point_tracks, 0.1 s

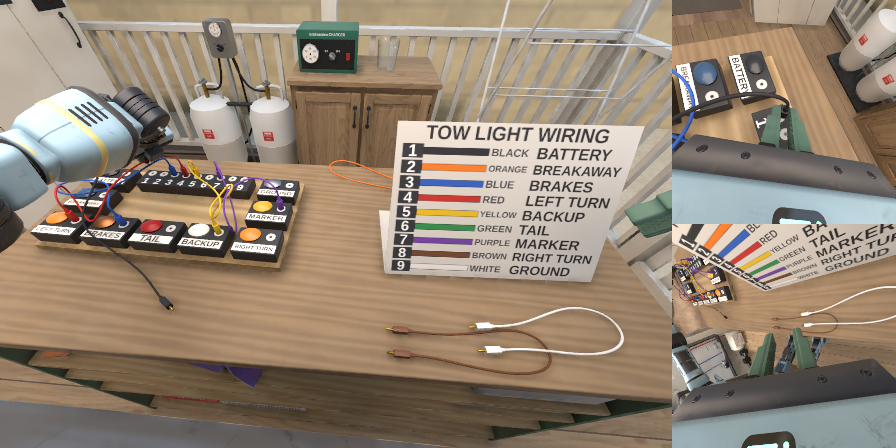R 368 -5 313, -56 44 69, 82 42 40, 26. L -485 -172 673, -56 18 81, 59 -60 54, 11. Base. Head 5 47. Camera 1346, 0 -68 -73
0: (838.8, 155.9, 0.230)
1: (640.1, 210.7, 0.304)
2: (653.7, 227.0, 0.322)
10: (141.8, 133.8, 0.576)
11: (149.2, 152.5, 0.681)
12: (137.2, 158.1, 0.665)
base: (0.000, 0.000, 0.000)
head: (0.084, 0.822)

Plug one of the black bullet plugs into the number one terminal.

0: (839.8, 156.2, 0.229)
1: (640.5, 210.9, 0.304)
2: (654.0, 227.3, 0.322)
10: (143.7, 137.6, 0.582)
11: (148.6, 156.0, 0.685)
12: (140.9, 159.6, 0.674)
